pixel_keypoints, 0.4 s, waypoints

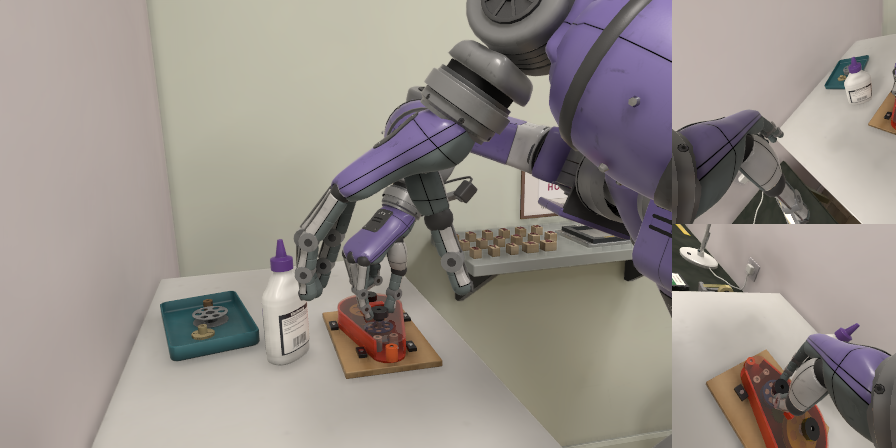R 60 117 788, 5 97 23, -84 17 -51, 11, tips 14 29 124, 15 65 126, 7 45 63, -10 43 56. L 42 45 459, 5 97 23, 98 0 -21, 96, tips 15 12 123, 21 -106 124, 4 -106 125, -13 -107 122. Base. Camera 1261, -5 -97 -23

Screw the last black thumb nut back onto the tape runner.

R540505471554628474533638470t500497500i500503500m500500500r500500500 L545359499 B500500500
